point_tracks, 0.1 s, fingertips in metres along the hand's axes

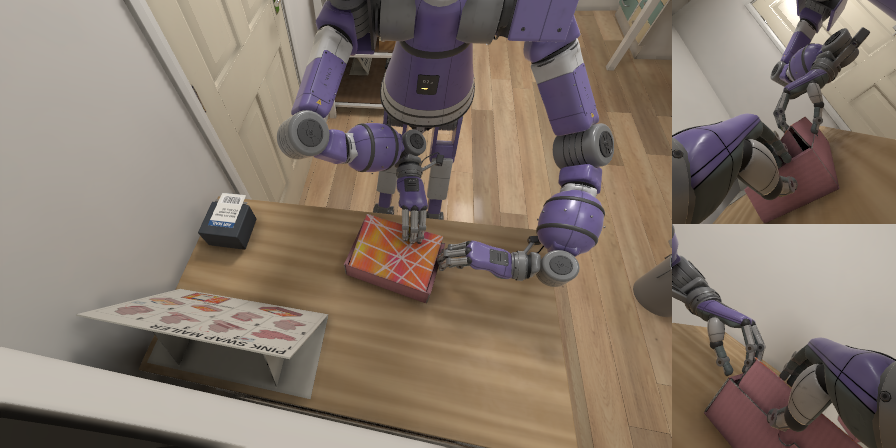R 200 22 830, 5 92 39, -10 40 -91, 43, tips 16 18 124, 21 77 125, 4 77 126, -13 73 122. L 276 91 815, -60 29 75, 77 47 43, 22, tips 15 -29 125, 22 -65 125, 4 -67 126, -13 -65 122. Base. Camera 828, -10 -53 -84
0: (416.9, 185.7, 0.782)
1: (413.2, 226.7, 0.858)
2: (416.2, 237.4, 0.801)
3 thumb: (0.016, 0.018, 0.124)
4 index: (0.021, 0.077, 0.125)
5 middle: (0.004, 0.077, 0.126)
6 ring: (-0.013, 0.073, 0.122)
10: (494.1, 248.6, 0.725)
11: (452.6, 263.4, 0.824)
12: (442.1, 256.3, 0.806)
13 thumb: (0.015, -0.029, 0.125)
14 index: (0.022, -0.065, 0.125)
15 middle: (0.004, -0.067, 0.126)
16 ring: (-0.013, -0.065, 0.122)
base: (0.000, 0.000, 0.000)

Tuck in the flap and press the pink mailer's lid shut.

0: (417.5, 183.3, 0.783)
1: (413.3, 221.1, 0.870)
2: (416.3, 234.1, 0.812)
3 thumb: (0.015, 0.015, 0.124)
5 middle: (0.004, 0.076, 0.126)
6 ring: (-0.013, 0.078, 0.122)
10: (491.2, 250.3, 0.733)
11: (449.5, 263.6, 0.830)
12: (442.6, 259.2, 0.819)
14 index: (0.021, -0.060, 0.124)
15 middle: (0.004, -0.057, 0.124)
